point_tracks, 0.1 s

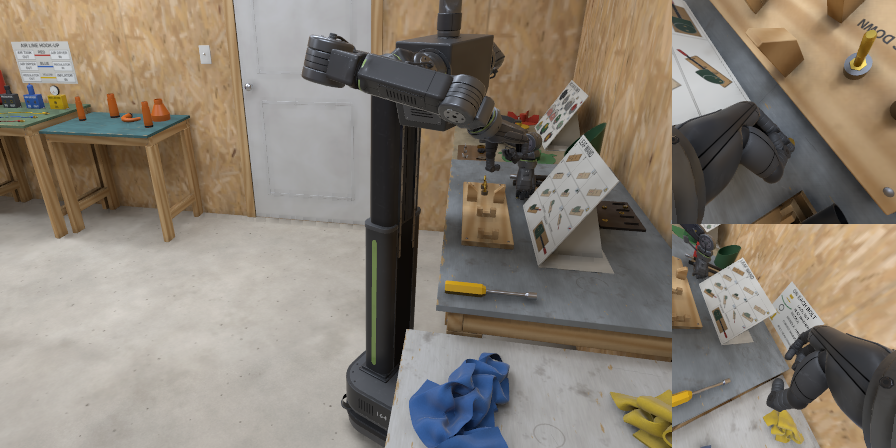R 348 -115 1006, 22 84 49, 90 -37 22, 19, tips 14 18 91, 14 61 92, 5 36 62, -8 34 55, -18 33 50. L 661 -101 1789, 13 59 80, 19 -81 56, 0, tips 17 -37 67, 15 -38 104, 5 -36 63, -8 -34 55, -19 -32 50. Base. Camera 1595, -3 -90 -43
0: (502.4, 110.5, 0.947)
1: (497.8, 169.9, 1.002)
2: (513.4, 163.5, 1.010)
3: (0.014, 0.018, 0.091)
4: (0.014, 0.061, 0.092)
5: (0.005, 0.036, 0.062)
6: (-0.008, 0.034, 0.055)
7: (-0.018, 0.033, 0.050)
10: (522.8, 173.1, 1.693)
11: (517.1, 193.0, 1.794)
12: (517.2, 197.3, 1.783)
13: (0.017, -0.037, 0.067)
14: (0.015, -0.038, 0.104)
15: (0.005, -0.036, 0.063)
16: (-0.008, -0.034, 0.055)
17: (-0.019, -0.032, 0.050)
base: (0.000, 0.000, 0.000)

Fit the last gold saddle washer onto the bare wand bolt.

0: (502.6, 110.6, 0.947)
1: (497.8, 170.0, 1.001)
2: (513.5, 163.6, 1.010)
3: (0.014, 0.017, 0.091)
4: (0.014, 0.062, 0.092)
5: (0.005, 0.037, 0.061)
6: (-0.008, 0.033, 0.056)
7: (-0.018, 0.033, 0.049)
10: (523.8, 168.4, 1.697)
11: (517.2, 191.1, 1.792)
12: (517.3, 195.0, 1.780)
14: (0.014, -0.044, 0.106)
17: (-0.018, -0.032, 0.051)
